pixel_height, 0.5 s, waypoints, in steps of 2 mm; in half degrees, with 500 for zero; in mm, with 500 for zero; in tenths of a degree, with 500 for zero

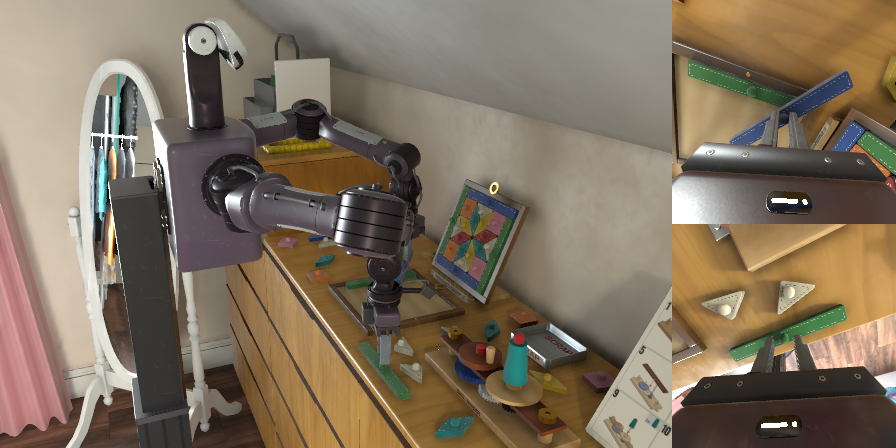R 87 683 1061, 0 100 0, 6 0 -100, 28. L 171 661 1481, -1 100 0, 81 0 58, 13. Base. Camera 1759, -1 35 94, 100 2 0

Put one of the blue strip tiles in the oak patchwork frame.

R383352538 L427271547501436499487 B500500500
